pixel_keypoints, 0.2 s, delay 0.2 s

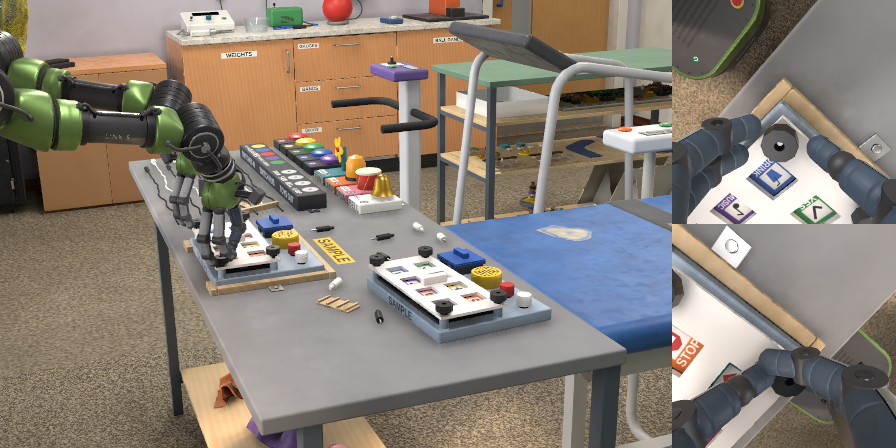R -193 55 1587, 0 97 23, -44 20 -87, 2, tips 0 -13 143, 12 -7 137, -12 19 147. L -274 -15 1801, -2 97 24, 56 -19 81, 35, tips 0 24 145, 12 -24 147, -12 -31 147. Base. Camera 1387, -3 -95 -30

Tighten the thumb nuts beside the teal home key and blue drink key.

R386445500390543498384547501t500528483i500495496m500460476 L361397499370484498353490501t500500500i500500500m500507499 B500500500
